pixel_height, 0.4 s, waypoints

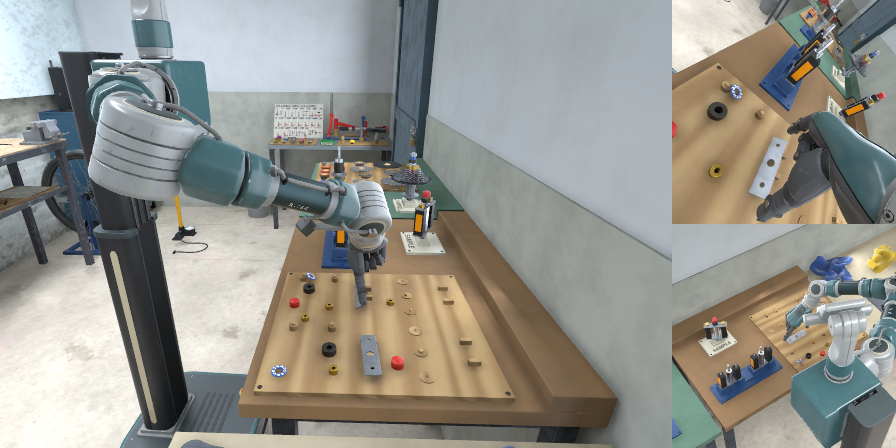R 54 405 670, 9 100 0, 2 0 100, 72, tips 15 -12 123, 15 105 124, 6 44 74, -10 41 66, -22 39 59. Base. Camera 440, 0 38 92, 100 -1 0

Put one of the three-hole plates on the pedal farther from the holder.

R360290014500500499500t500500500i500500500m500500500r500500500l500500500 B500500500
